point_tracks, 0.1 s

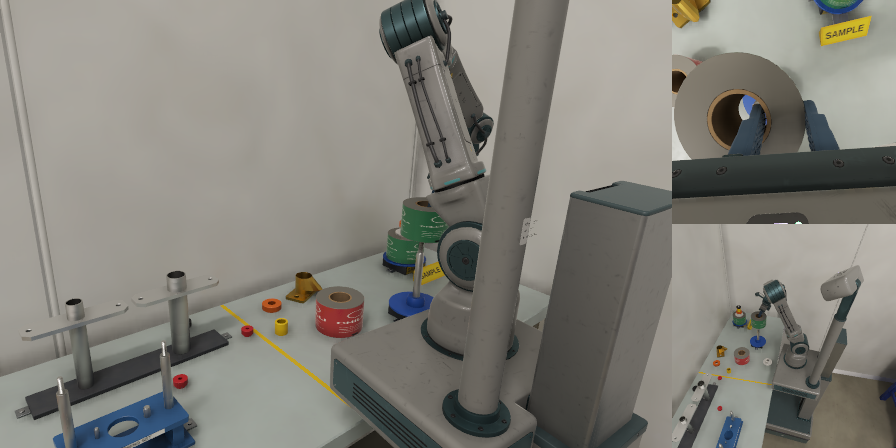R 258 -47 1242, -22 79 58, 83 -16 54, 38. Base. Camera 654, 4 -94 -33
0: (455.2, 163.3, 1.173)
1: (429.4, 205.8, 1.226)
2: (446.0, 202.7, 1.257)
base: (0.000, 0.000, 0.000)

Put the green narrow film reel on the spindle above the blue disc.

0: (455.8, 162.9, 1.172)
1: (431.9, 204.8, 1.229)
2: (443.7, 202.8, 1.252)
